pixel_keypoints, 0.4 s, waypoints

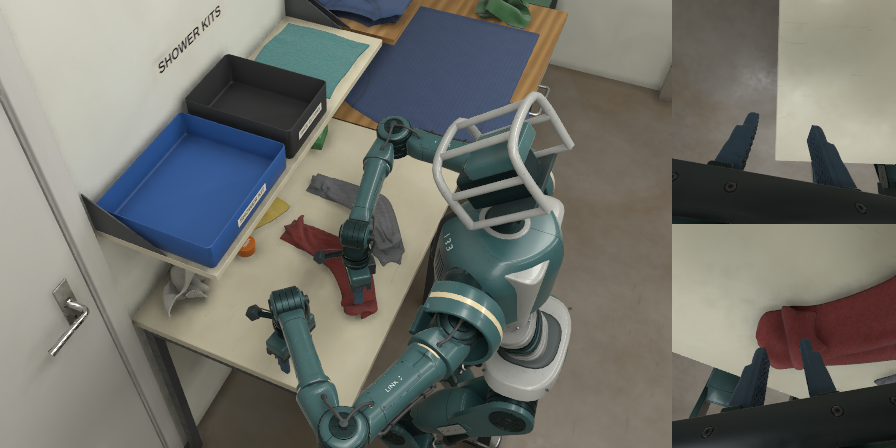R 50 169 1725, 3 70 71, -20 -69 69, 33. L -92 294 1541, 2 66 76, 57 -63 53, 52. Base. Camera 2255, -1 -65 -76

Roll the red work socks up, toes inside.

R523586500524640506519613503 B500500500
